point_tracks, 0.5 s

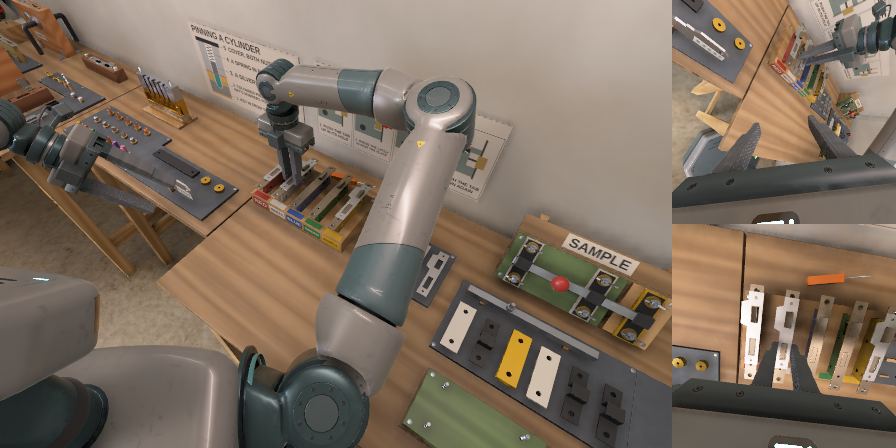R -113 -123 876, 1 62 78, 82 44 -36, 23. L -362 -59 684, 71 38 59, 70 -49 -51, 88. Base. Camera 1537, -1 -63 -78
0: (285.9, 138.0, 0.782)
1: (285.0, 172.6, 0.884)
2: (297.9, 179.1, 0.868)
10: (89.7, 165.2, 0.613)
11: (168.8, 179.0, 0.656)
12: (146.1, 207.6, 0.712)
base: (0.000, 0.000, 0.000)

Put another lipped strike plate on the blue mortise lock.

0: (285.7, 136.9, 0.780)
1: (282.8, 170.7, 0.884)
2: (300.0, 179.3, 0.863)
